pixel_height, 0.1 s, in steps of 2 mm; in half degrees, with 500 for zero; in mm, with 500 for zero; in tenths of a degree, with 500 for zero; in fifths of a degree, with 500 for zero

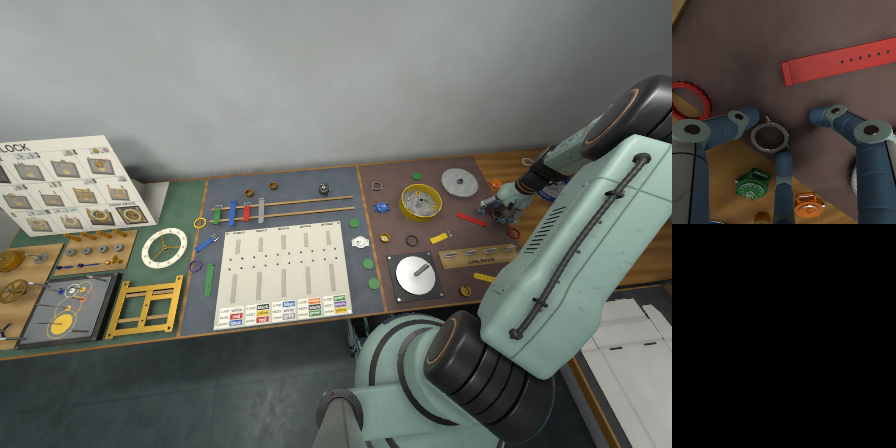R 563 694 403, 1 100 1, -38 0 93, 54, tips 0 -35 147, 30 18 147, -30 17 146. Base. Head -6 63. Camera 1510, 0 89 46, 100 0 0

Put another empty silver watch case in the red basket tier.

R492212407500500500499t500500499i500500500m500500500 B500500500
